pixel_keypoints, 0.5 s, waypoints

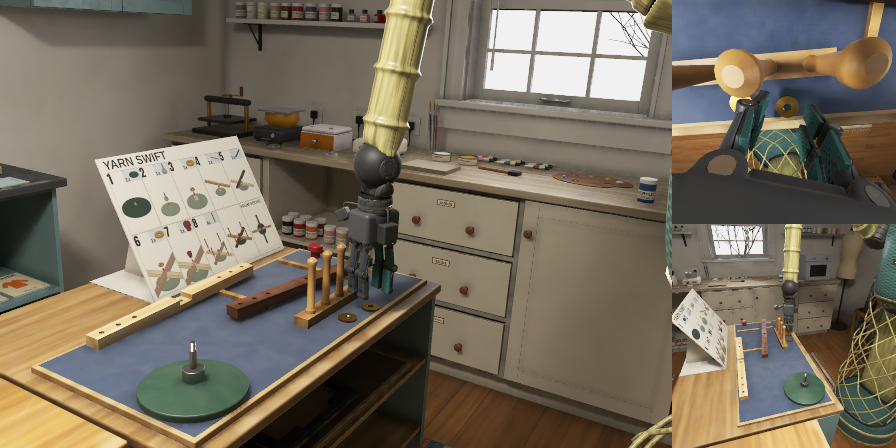R 65 114 1252, -4 96 28, 80 -14 59, 47. Base. Camera 525, 4 -96 -28

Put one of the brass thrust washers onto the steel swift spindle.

R538498503521592502547582502
